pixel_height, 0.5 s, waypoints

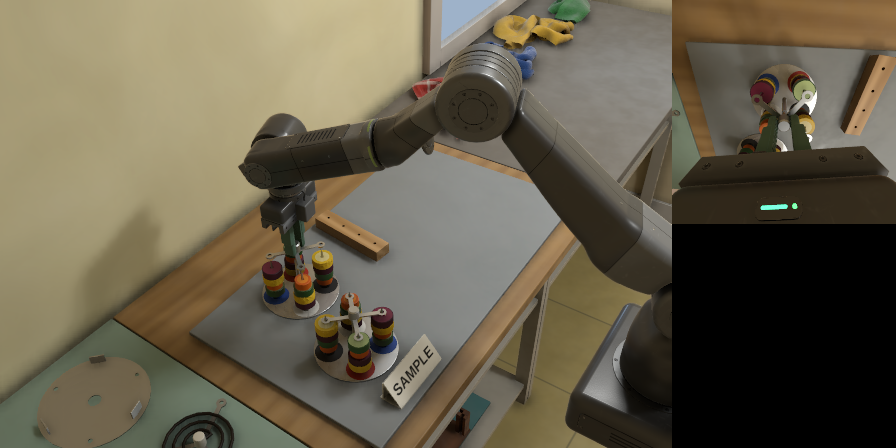R -131 851 988, 0 100 0, 50 0 87, 18. Base. Camera 983, -4 63 77, 100 6 0

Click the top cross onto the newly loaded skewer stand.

R294244130500501500482 B500500500
